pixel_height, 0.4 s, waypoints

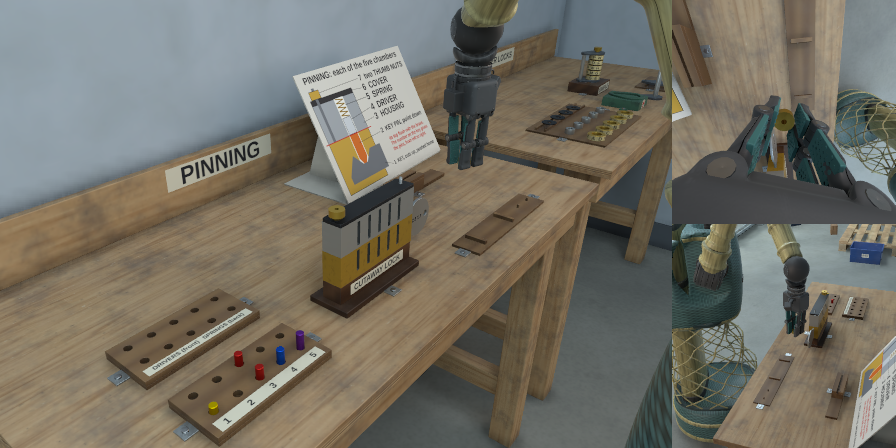R 240 395 1034, 1 100 1, 47 0 -88, 21. Camera 564, 0 46 89, 100 1 0

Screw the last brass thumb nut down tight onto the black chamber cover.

R424146210499470500496
